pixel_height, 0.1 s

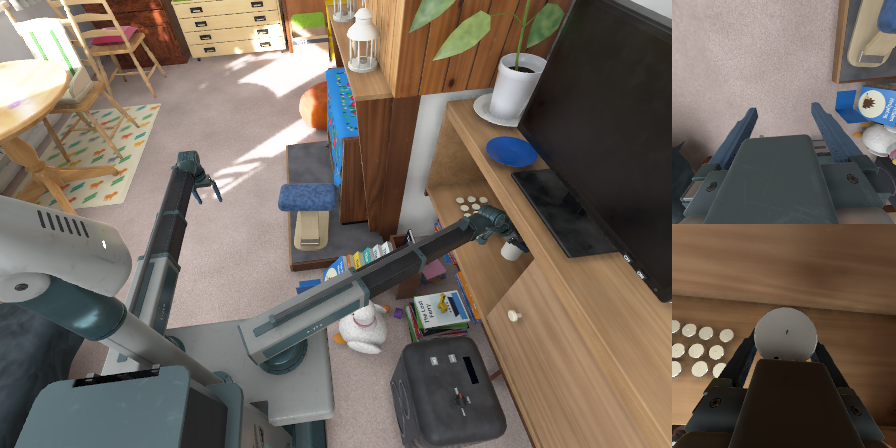R 626 951 660, 70 71 8, 12 0 -99, 64. L -620 1020 980, 0 100 0, 99 0 12, 80. Camera 1110, -4 78 63, 100 4 0

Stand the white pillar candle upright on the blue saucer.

R516241161500500500490 L209199091
